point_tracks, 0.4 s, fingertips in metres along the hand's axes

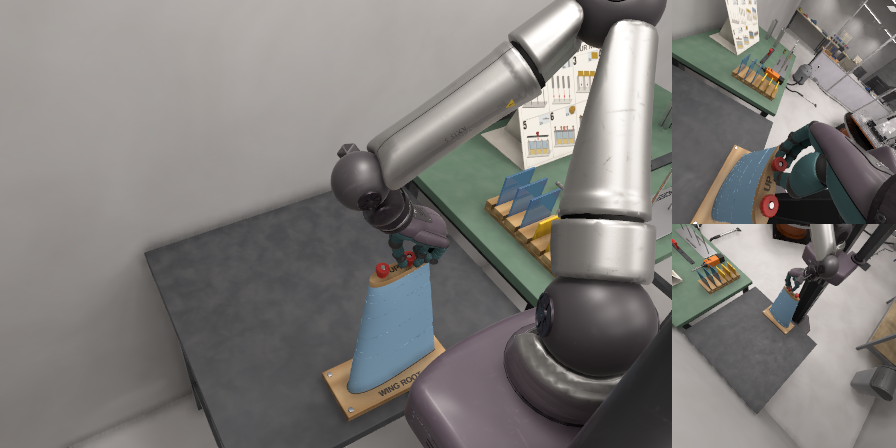R 120 54 903, -6 70 71, 93 -22 29, 10, tips 13 33 124, 23 61 125, 6 56 124, -10 43 56, -22 42 51. Base. Camera 1041, 4 -71 -71
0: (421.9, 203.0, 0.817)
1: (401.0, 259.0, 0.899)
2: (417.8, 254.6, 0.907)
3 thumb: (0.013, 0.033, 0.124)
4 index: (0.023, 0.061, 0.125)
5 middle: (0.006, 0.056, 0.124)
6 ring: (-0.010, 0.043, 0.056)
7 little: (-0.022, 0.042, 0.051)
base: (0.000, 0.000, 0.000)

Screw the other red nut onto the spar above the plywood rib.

0: (419.0, 202.7, 0.818)
1: (402.1, 253.6, 0.908)
2: (413.7, 258.6, 0.902)
3 thumb: (0.023, 0.056, 0.116)
4 index: (0.021, 0.049, 0.120)
5 middle: (0.006, 0.054, 0.123)
7 little: (-0.021, 0.041, 0.051)
